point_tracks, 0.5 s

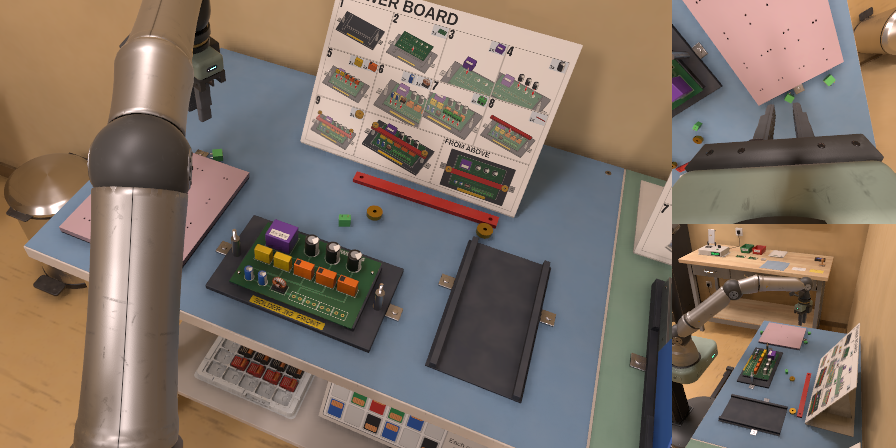R -228 -191 984, -5 65 75, -69 -57 44, 25. Base. Camera 760, 6 -65 -76
0: (187.5, 43.0, 0.894)
1: (205.4, 113.7, 0.974)
2: (189.3, 100.6, 0.994)
base: (0.000, 0.000, 0.000)

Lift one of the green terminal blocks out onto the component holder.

0: (211.1, 75.1, 0.972)
1: (219.6, 139.8, 1.049)
2: (216.9, 123.4, 1.077)
